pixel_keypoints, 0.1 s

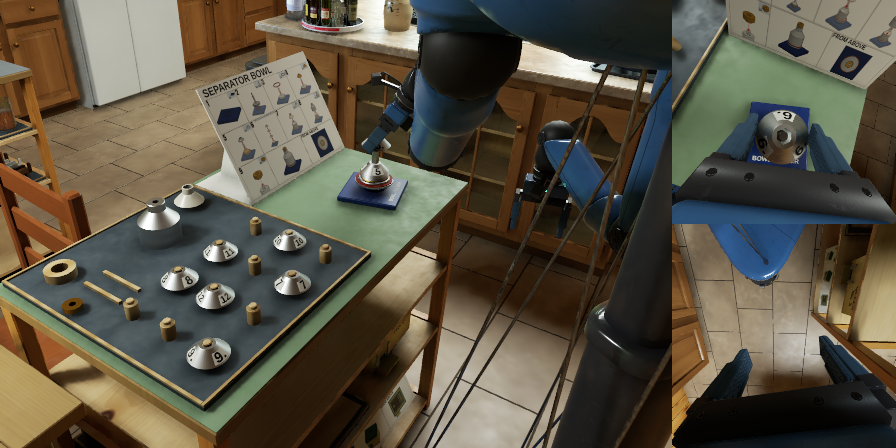R 473 7 1338, -2 86 51, -93 -20 31, 94. L 94 -204 1384, -53 60 60, 37 -48 80, 71. Base. Camera 1579, 2 -85 -53

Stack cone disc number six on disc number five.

R708435500 L565335508542377505531396511 B500500500
